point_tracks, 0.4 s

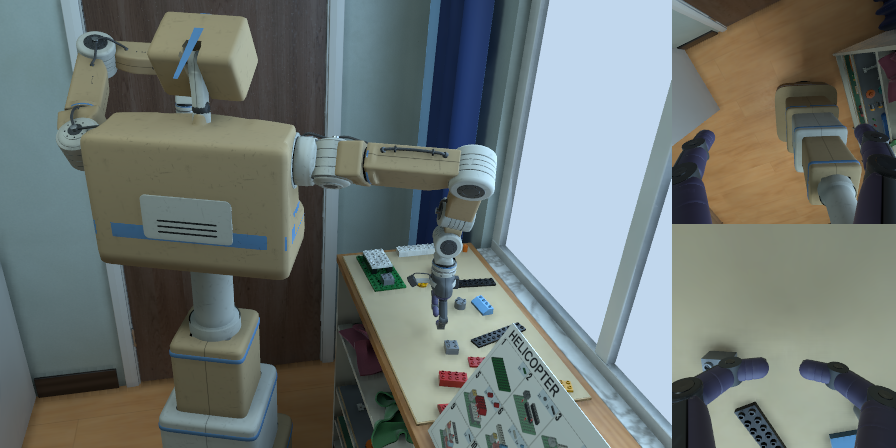R 258 248 1571, -3 89 46, -3 -46 89, 25, tips 0 -21 130, 0 21 131. L -410 -170 1752, -3 89 46, 99 8 -10, 126, tips 0 75 146, 0 -74 147. Base. Camera 1857, 3 -88 -46
0: (441.1, 280.4, 1.516)
1: (437.7, 325.4, 1.551)
2: (434.5, 314.9, 1.591)
3: (0.000, -0.021, 0.130)
4: (0.000, 0.021, 0.131)
10: (187.3, 122.7, 1.696)
11: (215.7, 165.2, 1.744)
12: (166.1, 161.4, 1.759)
13: (0.000, 0.075, 0.146)
14: (0.000, -0.074, 0.147)
base: (0.000, 0.000, 0.000)

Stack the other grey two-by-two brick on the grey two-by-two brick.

0: (455.8, 295.6, 1.462)
1: (451.4, 341.9, 1.497)
2: (448.4, 330.4, 1.537)
4: (0.000, 0.020, 0.131)
10: (187.3, 122.9, 1.696)
11: (215.7, 165.4, 1.744)
12: (166.1, 161.5, 1.759)
